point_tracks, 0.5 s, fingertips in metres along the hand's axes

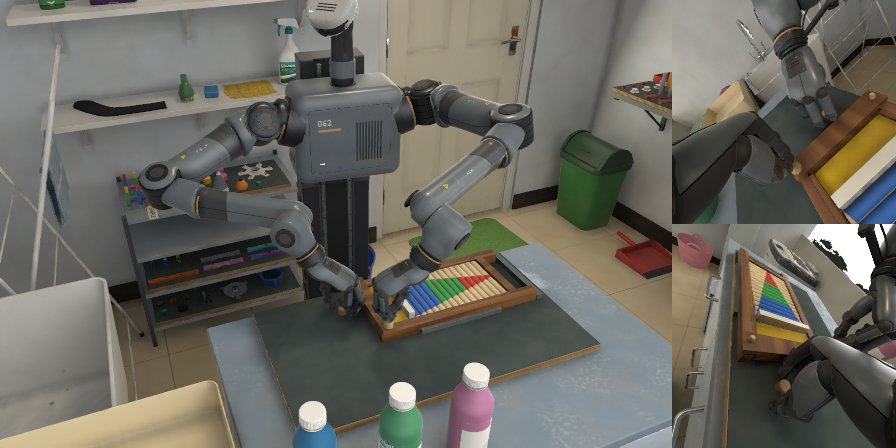R 12 186 1303, 2 86 51, 96 13 -25, 29, tips 17 24 124, 26 70 125, 6 70 124, -13 41 66. L 113 182 1195, 2 86 51, 98 -12 18, 0, tips 16 -42 123, 24 -52 125, 6 -49 124, -13 -40 63. Base. Camera 1748, -2 -86 -52
0: (339.3, 261.1, 1.242)
1: (329.8, 303.1, 1.309)
2: (350.6, 306.6, 1.297)
3 thumb: (0.017, 0.024, 0.124)
4 index: (0.026, 0.070, 0.125)
5 middle: (0.006, 0.070, 0.124)
6 ring: (-0.013, 0.041, 0.066)
10: (391.4, 263.1, 1.133)
11: (394.1, 309.9, 1.196)
12: (384.8, 311.4, 1.193)
13 thumb: (0.016, -0.042, 0.123)
14 index: (0.024, -0.052, 0.125)
15 middle: (0.006, -0.049, 0.124)
16 ring: (-0.013, -0.040, 0.063)
base: (0.000, 0.000, 0.000)

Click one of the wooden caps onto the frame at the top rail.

0: (339.2, 261.6, 1.243)
1: (329.7, 303.5, 1.310)
2: (350.7, 307.0, 1.297)
3 thumb: (0.017, 0.024, 0.123)
5 middle: (0.006, 0.070, 0.125)
10: (391.1, 269.1, 1.141)
11: (393.8, 315.2, 1.204)
12: (384.6, 316.7, 1.200)
13 thumb: (0.016, -0.042, 0.122)
14 index: (0.024, -0.051, 0.124)
15 middle: (0.006, -0.050, 0.123)
16 ring: (-0.013, -0.041, 0.061)
